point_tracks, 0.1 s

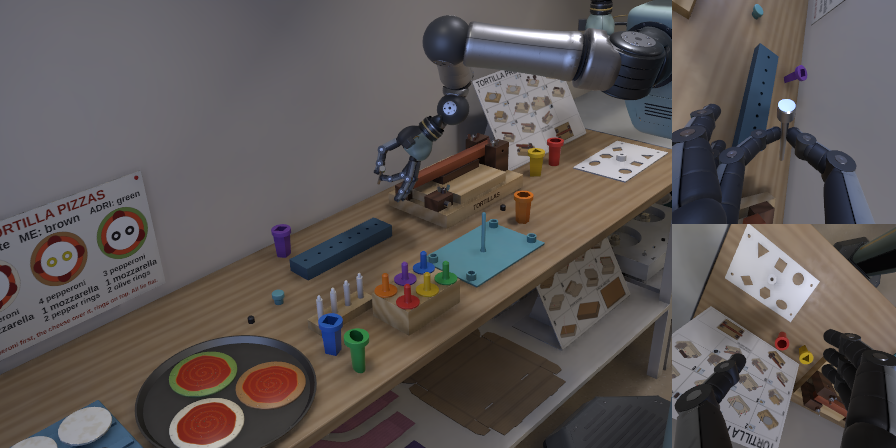R 753 -463 2084, 8 88 47, -14 48 -87, 90, tips 0 -54 145, 23 53 146, 0 53 146, -23 53 147. L 116 -128 1800, -70 63 33, -61 -77 18, 3, tips 0 11 144, 23 -77 145, 0 -9 146, -23 -77 145. Base. Camera 949, -8 -88 -47
0: (598.8, 21.4, 2.027)
1: (591.8, 58.0, 2.131)
2: (598.2, 68.8, 2.036)
3: (0.000, -0.054, 0.145)
4: (0.023, 0.053, 0.146)
5: (0.000, 0.053, 0.146)
6: (-0.023, 0.053, 0.147)
10: (417.0, 139.6, 1.760)
11: (378.7, 168.2, 1.802)
12: (384.3, 175.1, 1.798)
13: (0.000, 0.011, 0.144)
14: (0.023, -0.077, 0.145)
15: (0.000, -0.009, 0.146)
16: (-0.023, -0.077, 0.145)
base: (0.000, 0.000, 0.000)

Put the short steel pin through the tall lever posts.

0: (598.8, 21.3, 2.027)
1: (591.8, 57.9, 2.131)
2: (598.2, 68.8, 2.036)
5: (0.000, 0.054, 0.146)
6: (-0.023, 0.052, 0.147)
10: (434.8, 136.6, 1.769)
11: (397.8, 165.4, 1.819)
12: (403.2, 171.2, 1.819)
13: (0.000, 0.003, 0.140)
14: (0.023, -0.078, 0.145)
15: (0.000, 0.004, 0.140)
16: (-0.023, -0.078, 0.145)
